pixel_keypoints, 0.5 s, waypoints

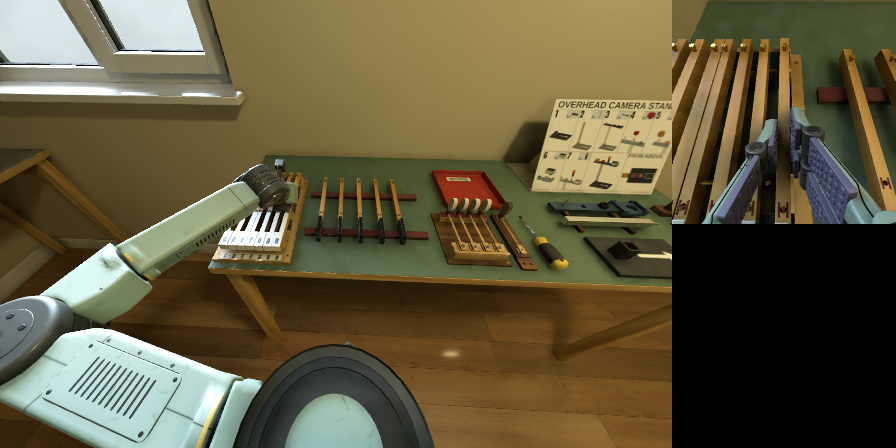R -143 -85 711, 3 -3 100, 100 4 -3, 12. Camera 517, 0 -69 -73

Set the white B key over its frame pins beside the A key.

R444453501447458501461459500
